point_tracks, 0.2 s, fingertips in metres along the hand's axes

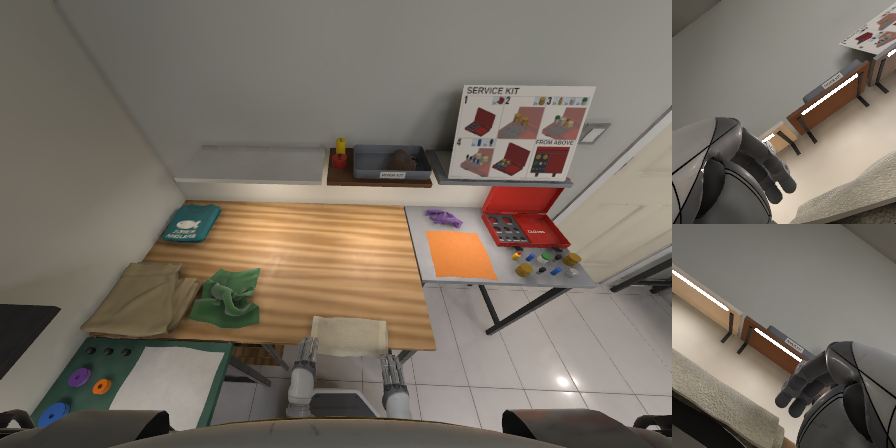R 156 459 717, -2 -34 94, -1 -94 -34, 56, tips 13 15 134, 25 87 135, 7 87 135, -11 87 131. L -74 404 732, 8 -34 94, -4 94 35, 36, tips 14 -23 134, 25 -75 135, 6 -75 135, -11 -76 131. Base. Head 0 48. Camera 837, 0 -67 -74
0: (393.9, 408.4, 0.604)
1: (383.0, 374.8, 0.730)
2: (384.5, 357.7, 0.704)
3 thumb: (0.013, 0.015, 0.134)
4 index: (0.025, 0.087, 0.135)
5 middle: (0.007, 0.087, 0.135)
6 ring: (-0.011, 0.087, 0.131)
10: (304.9, 383.9, 0.619)
11: (312.2, 352.9, 0.741)
12: (312.3, 340.2, 0.722)
13 thumb: (0.014, -0.023, 0.134)
14 index: (0.025, -0.075, 0.135)
15 middle: (0.006, -0.075, 0.135)
16 ring: (-0.011, -0.076, 0.131)
base: (0.000, 0.000, 0.000)
head: (-0.002, 0.839)

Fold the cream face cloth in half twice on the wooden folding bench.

0: (393.9, 408.4, 0.604)
1: (383.0, 374.8, 0.730)
2: (384.5, 357.7, 0.703)
6 ring: (-0.011, 0.088, 0.131)
10: (305.0, 384.6, 0.620)
11: (312.3, 352.7, 0.741)
12: (312.4, 341.8, 0.725)
13 thumb: (0.015, -0.027, 0.134)
14 index: (0.025, -0.070, 0.135)
15 middle: (0.006, -0.070, 0.135)
16 ring: (-0.011, -0.071, 0.131)
